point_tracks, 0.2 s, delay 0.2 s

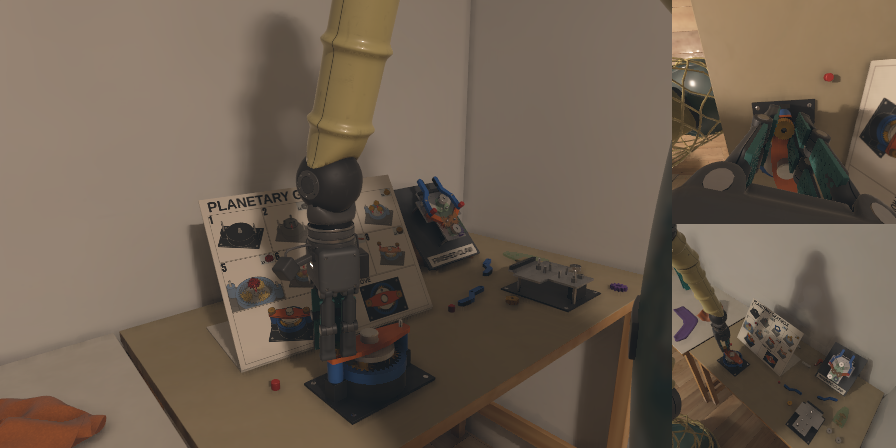R -3 166 675, 3 97 26, -29 -24 93, 22. Base. Camera 431, -3 -97 -26
0: (330.8, 259.6, 0.643)
1: (337.6, 346.2, 0.655)
2: (329.0, 332.3, 0.694)
base: (0.000, 0.000, 0.000)

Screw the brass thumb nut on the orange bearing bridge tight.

0: (330.4, 259.4, 0.642)
1: (338.9, 348.7, 0.647)
2: (326.9, 329.9, 0.700)
